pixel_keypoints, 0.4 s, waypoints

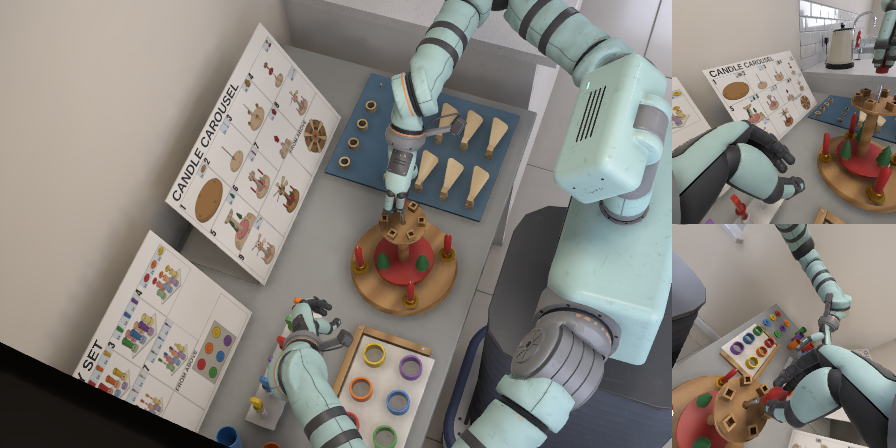R 114 -42 1572, 8 45 89, -39 84 -39, 16, tips 13 26 104, 17 54 105, 3 55 105. L -10 157 1571, 56 2 83, 59 69 -42, 16, tips 13 -25 105, 18 -54 105, 3 -53 105. Base. Camera 2453, -8 -46 -89

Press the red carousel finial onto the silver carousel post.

R565421509567466506563481510t501514496i500490497m500495498 L452640500500647499486621501i500501500m500500500 B500500500
